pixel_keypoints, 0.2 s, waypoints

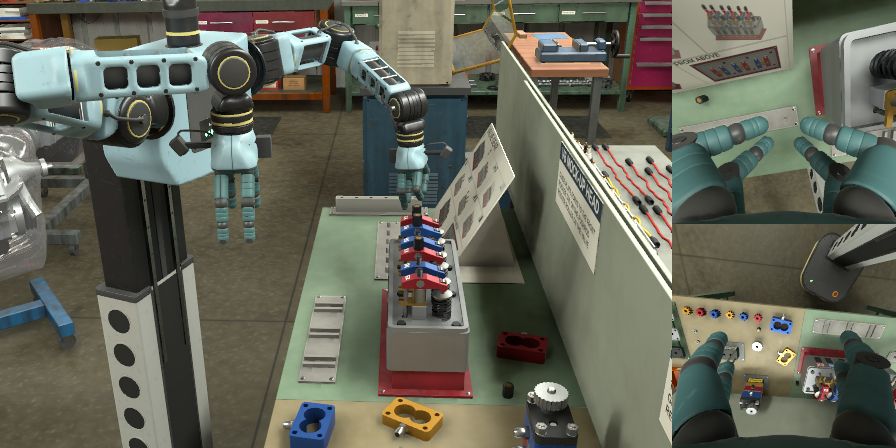R -143 -12 1124, 2 92 40, -3 -40 92, 112, tips 19 -66 131, 19 66 131, -19 66 131, -19 -66 131. L 179 -54 1722, 10 92 37, -28 38 -88, 26, tips 19 21 109, 19 -21 109, -19 -19 131, -19 19 131. Base. Camera 831, -2 -92 -40

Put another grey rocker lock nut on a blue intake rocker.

R398371500400514500407463500t500500500i500500500m500500500r500500500 L574394519581473519574461523t500500500i500501500m500500500r500500501 B500500500
